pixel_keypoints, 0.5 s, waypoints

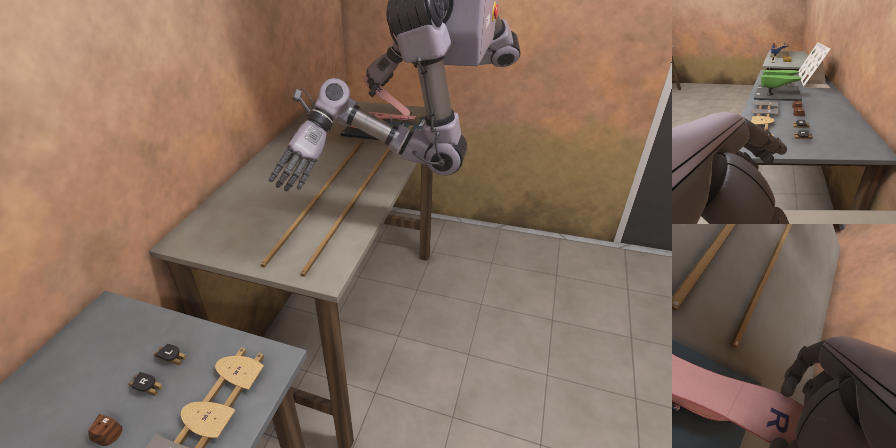R 153 -500 1774, -14 32 94, -74 60 -31, 23, tips 14 21 108, 23 73 109, 5 44 68, -12 41 60, -27 39 55. L -135 -137 1192, -54 66 52, 13 -55 83, 96, tips 15 12 123, 26 -105 124, 5 -106 125, -16 -106 122, -40 -102 103. Base. Camera 1628, -9 -81 -58

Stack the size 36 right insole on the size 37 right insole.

R541273582543313562539318561t500503499i500497499m500500500r500500500l500500500 L470363500t500500500 B500500500
